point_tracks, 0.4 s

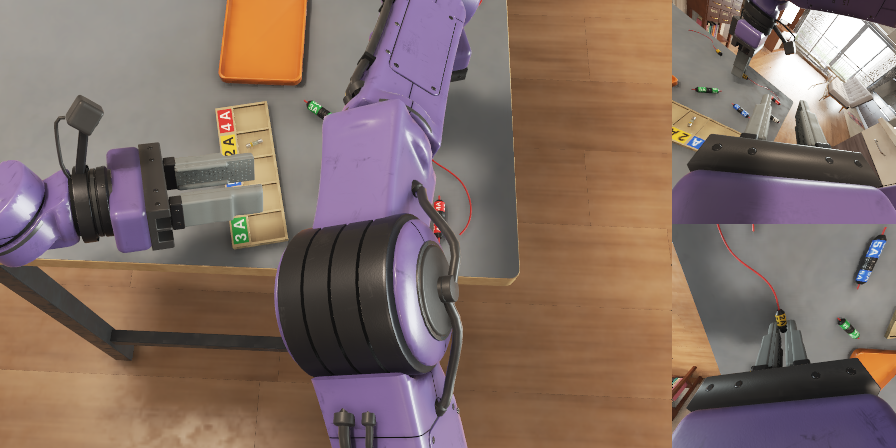R 84 -137 841, 0 36 93, -98 20 -8, 11. L -85 -38 692, 96 -14 22, 26 68 -68, 36. Camera 769, 0 -36 -93
0: (419.5, 41.9, 0.729)
1: (421.4, 100.8, 0.842)
2: (394.9, 105.9, 0.840)
10: (113.7, 199.3, 0.666)
11: (249.9, 202.1, 0.673)
12: (239.7, 163.9, 0.711)

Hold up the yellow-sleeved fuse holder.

0: (470.8, -32.0, 0.613)
1: (444.0, 43.9, 0.728)
2: (425.0, 47.1, 0.724)
10: (97.6, 179.5, 0.640)
11: (239.5, 180.4, 0.648)
12: (228.7, 141.1, 0.685)
